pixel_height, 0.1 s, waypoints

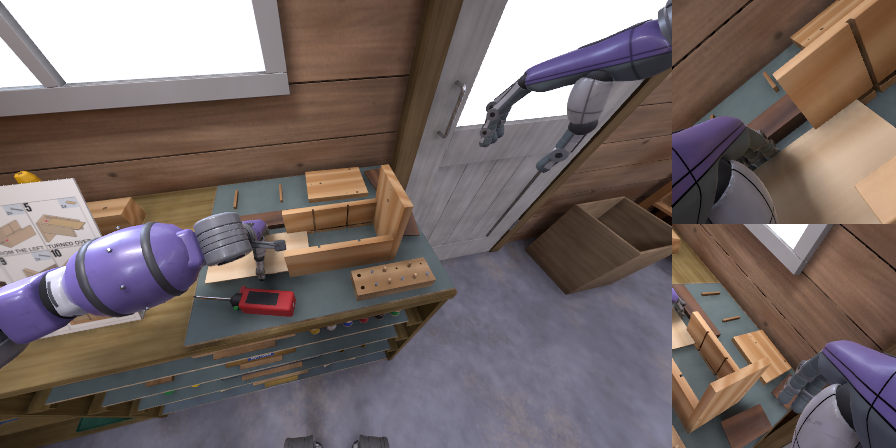R 249 164 282, 0 100 0, -57 0 82, 62, tips 15 8 124, 21 85 126, 4 85 125, -12 86 122. L -183 475 316, -3 100 -1, 16 -1 -99, 96, tips 15 20 119, 21 -111 121, 3 -109 125, -12 -109 121. Base. Head 0 49. Camera 501, 0 75 66, 100 0 0

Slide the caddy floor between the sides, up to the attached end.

R515147336500500500501t500500500i500500500m500500500r500500500 L264254021497501499500t498496501i500505502m502507502r500503501 B500500500 E499499
